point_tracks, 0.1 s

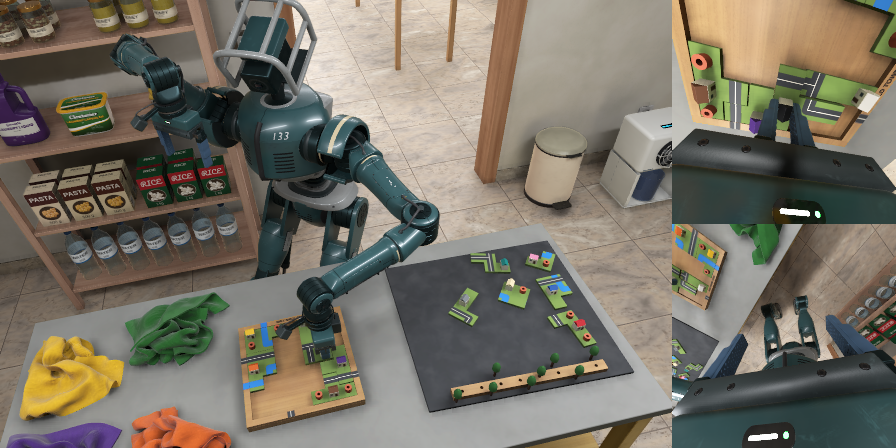R -353 -164 1207, 8 72 69, -87 -29 40, 110. L -27 299 1203, 8 72 69, -21 -67 71, 17. Base. Camera 1090, -8 -72 -69
0: (172.4, 110.5, 1.125)
1: (208.2, 161.1, 1.181)
2: (167.4, 148.2, 1.233)
10: (318.3, 319.1, 1.120)
11: (322.0, 342.0, 1.217)
12: (325.0, 355.2, 1.190)
base: (0.000, 0.000, 0.000)

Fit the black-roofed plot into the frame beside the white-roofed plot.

10: (318.5, 320.1, 1.123)
11: (322.8, 345.9, 1.213)
12: (324.5, 353.0, 1.199)
